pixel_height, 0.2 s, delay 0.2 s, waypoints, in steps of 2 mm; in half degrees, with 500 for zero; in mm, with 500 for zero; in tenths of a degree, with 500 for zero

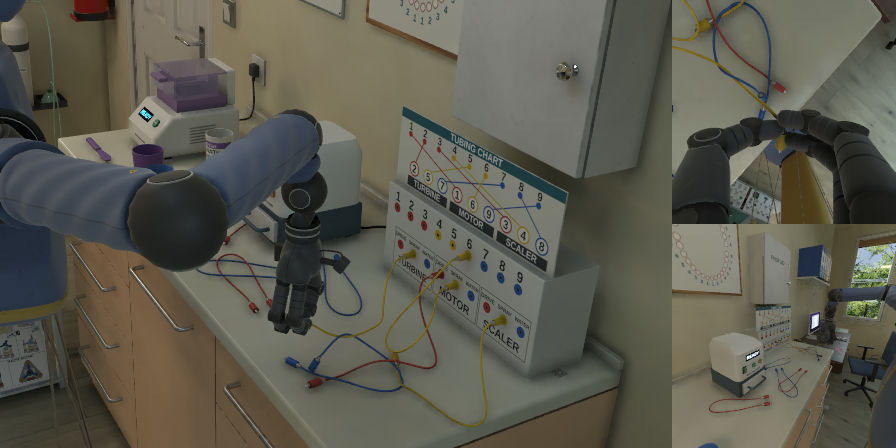R -20 882 1402, 0 100 0, -41 0 -91, 0, tips 0 -13 159, 15 1 158, -15 12 161. Base. Camera 1909, 2 44 90, 100 -5 0

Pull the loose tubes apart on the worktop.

R298325514499499500500t500514490i500491494m500487493 B500500500
